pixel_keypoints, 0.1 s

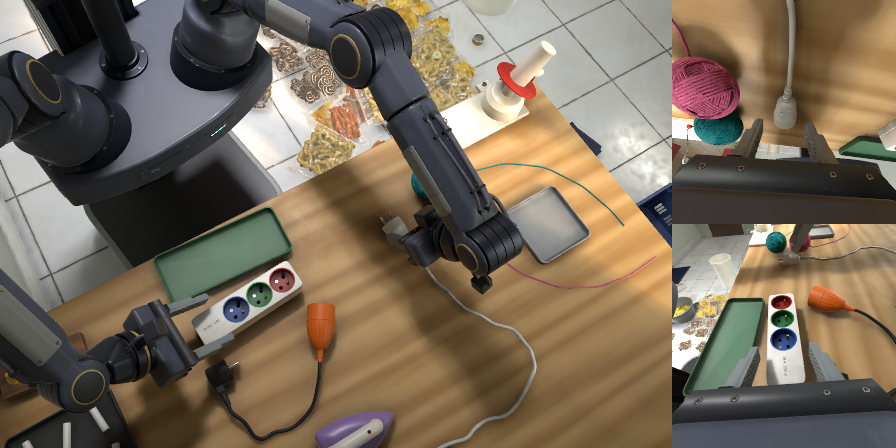R -192 150 888, 62 -21 76, 57 78 -26, 65. L 124 9 976, -36 -8 93, -81 52 -27, 54. Camera 960, 8 -37 -93

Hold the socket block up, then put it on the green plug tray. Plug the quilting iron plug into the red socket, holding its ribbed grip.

R309685500 L609517500
